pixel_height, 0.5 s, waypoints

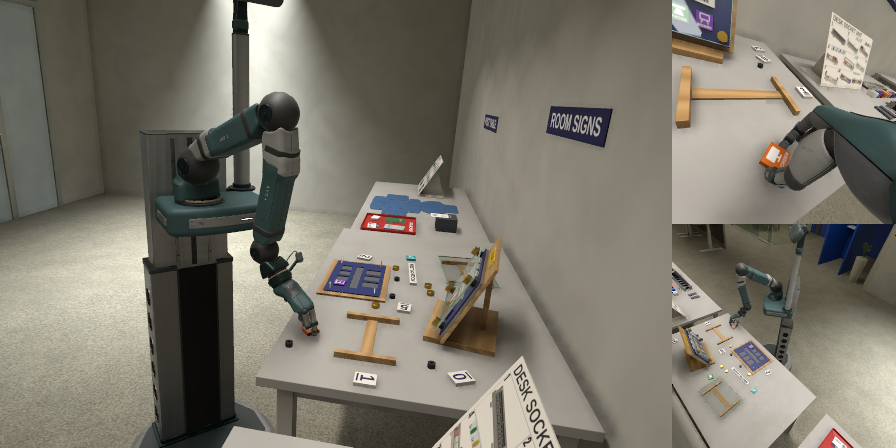R -39 590 1043, 28 95 17, 52 0 -85, 19, tips 15 22 124, 15 69 125, 6 44 66. Base. Camera 606, 1 28 96, 100 -5 0

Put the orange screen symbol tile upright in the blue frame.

R307327013519542452485t501509498i501490497m500501497 B500500500
